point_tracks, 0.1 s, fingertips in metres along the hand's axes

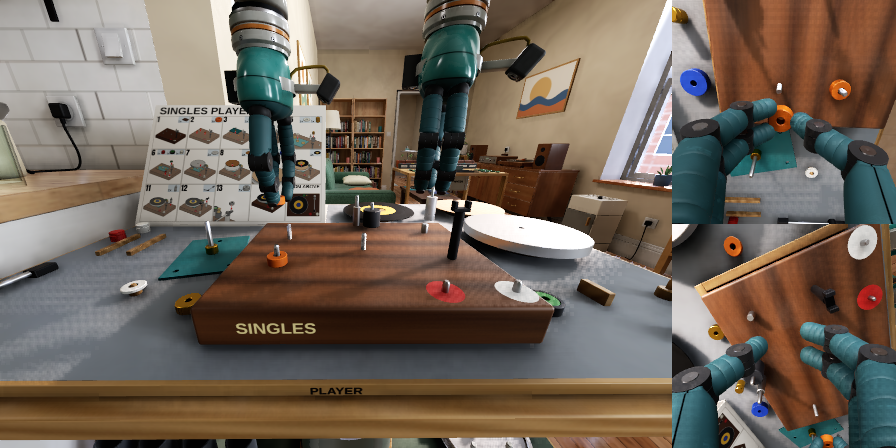R 119 -58 281, -2 96 29, -32 27 -91, 27, tips 0 -22 146, 12 21 147, -12 21 147. L -78 -42 289, 0 95 32, 0 32 -95, 11, tips 0 14 145, 12 -14 147, -12 -15 147. Base. Head 0 19. Camera 179, 0 -95 -32
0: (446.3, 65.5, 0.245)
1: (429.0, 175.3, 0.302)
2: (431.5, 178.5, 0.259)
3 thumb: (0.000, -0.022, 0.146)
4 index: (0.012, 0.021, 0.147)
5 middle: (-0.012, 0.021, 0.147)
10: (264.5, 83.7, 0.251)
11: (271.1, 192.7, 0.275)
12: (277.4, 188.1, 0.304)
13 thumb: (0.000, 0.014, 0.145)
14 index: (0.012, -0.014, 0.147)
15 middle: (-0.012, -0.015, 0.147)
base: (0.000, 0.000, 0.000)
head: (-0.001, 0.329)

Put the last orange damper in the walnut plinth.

0: (477.2, 77.2, 0.263)
1: (452.6, 178.8, 0.321)
2: (468.7, 182.6, 0.276)
3 thumb: (0.000, -0.023, 0.146)
4 index: (0.012, 0.022, 0.147)
10: (266.2, 85.1, 0.251)
11: (274.1, 192.9, 0.280)
12: (278.0, 190.0, 0.299)
13 thumb: (0.000, 0.006, 0.143)
14 index: (0.012, -0.009, 0.145)
15 middle: (-0.012, -0.008, 0.145)
